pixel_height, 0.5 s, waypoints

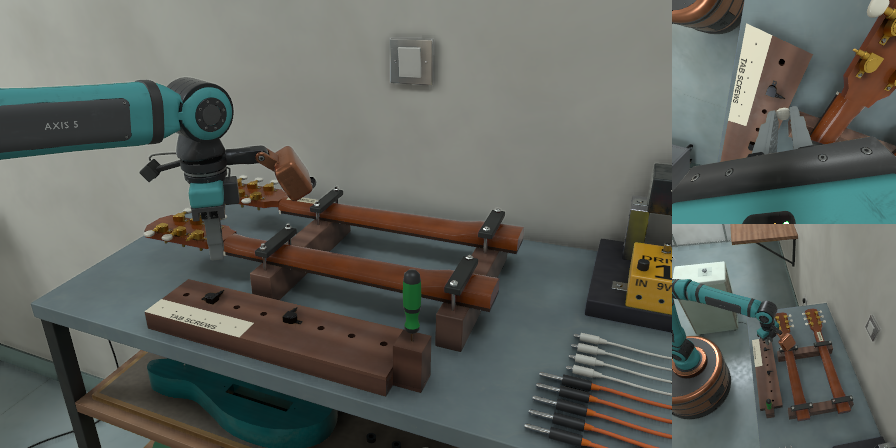R -209 440 869, 0 100 -1, -15 1 99, 18. Base. Camera 555, -2 42 91, 100 4 0

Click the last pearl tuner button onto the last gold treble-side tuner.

R193232123501437500495 B500500500
